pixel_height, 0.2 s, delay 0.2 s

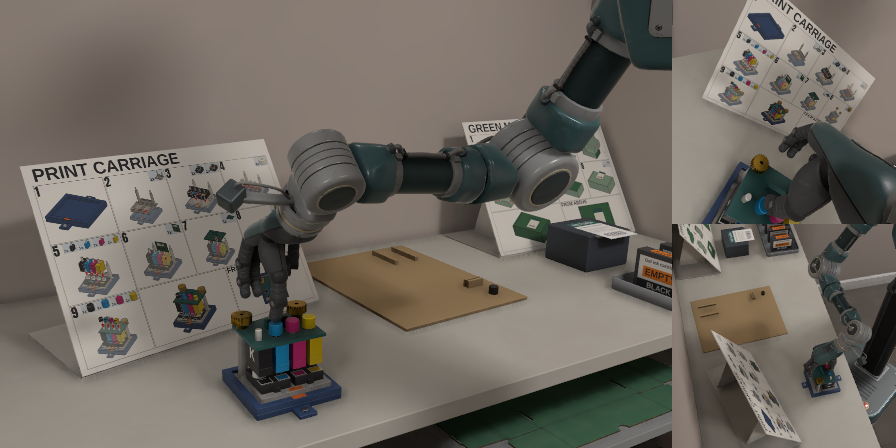R -89 327 836, -8 100 6, -49 -9 87, 59, tips 15 10 124, 24 84 125, 6 84 125, -10 40 66, -21 39 59. Base. Camera 445, 0 26 97, 100 -1 0

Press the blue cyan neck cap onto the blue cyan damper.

R262295122503500500504t503496501i500500500m500499500r500500500l500500500 B500500500
